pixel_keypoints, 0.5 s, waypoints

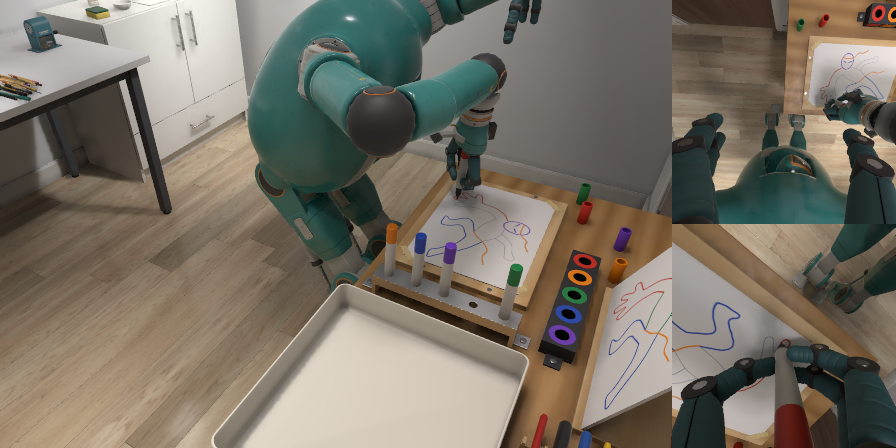R 255 -87 1047, -1 73 68, -16 -67 72, 6, tips 0 -15 129, 12 11 132, -12 7 131. L 357 -387 997, 1 80 60, -51 52 -68, 126, tips 0 75 145, 12 -74 147, -12 -74 147. Base. Camera 1424, -1 -80 -60

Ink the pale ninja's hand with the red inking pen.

R641364492631444494628435490t500517489i500482486m500489494 L694119500 B500500500
